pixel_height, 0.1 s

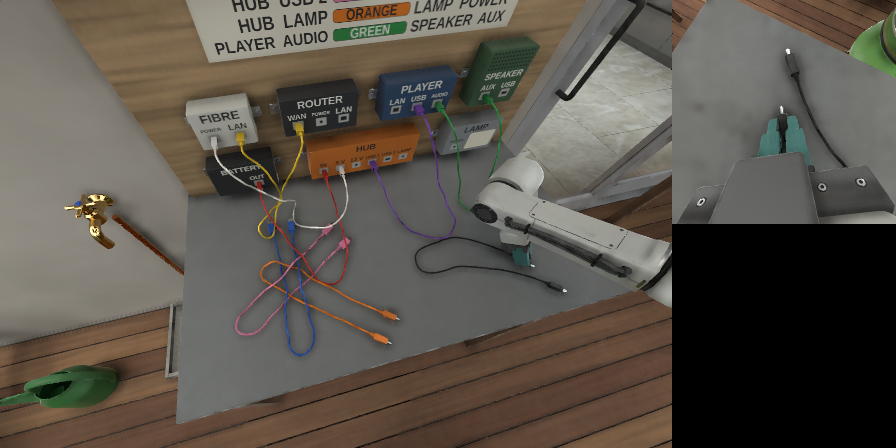R 445 583 284, 44 84 -32, -58 0 -81, 11. Base. Head -14 57. Camera 602, 0 84 54, 100 0 0

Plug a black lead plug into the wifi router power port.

R524254033500500500489 B500500500
